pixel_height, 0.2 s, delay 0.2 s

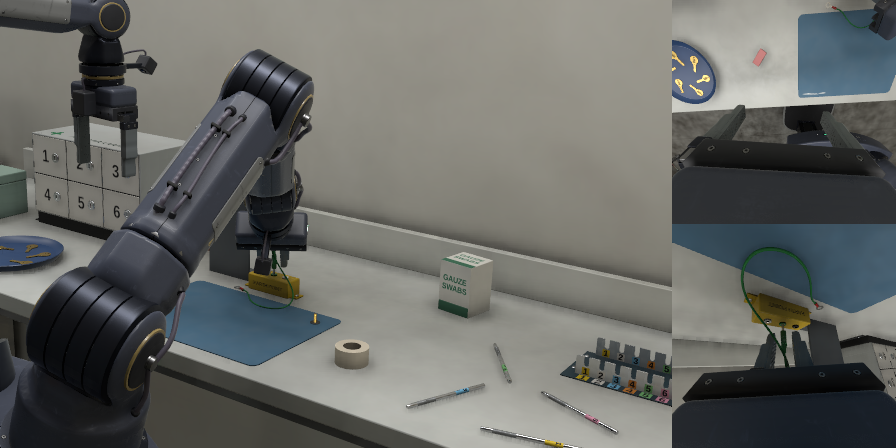R -86 516 1571, 0 71 71, -100 0 0, 22. L -346 346 1508, 0 100 0, 73 0 -69, 110. Camera 574, 1 28 96, 100 -3 0

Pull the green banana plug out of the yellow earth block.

R273258059500500500478 L105161228500500500500
